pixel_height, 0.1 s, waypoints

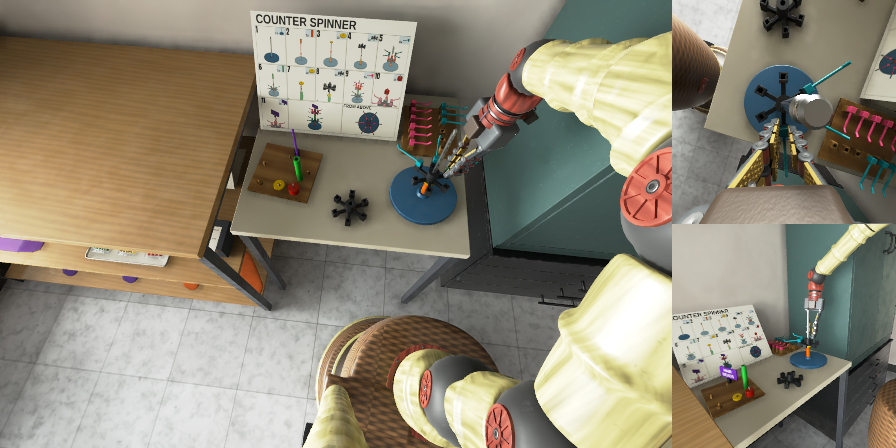R 287 612 437, -15 99 1, -26 -5 96, 13. Base. Camera 734, 0 91 42, 100 0 0

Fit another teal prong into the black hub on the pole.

R450161121500465500487 B500500500
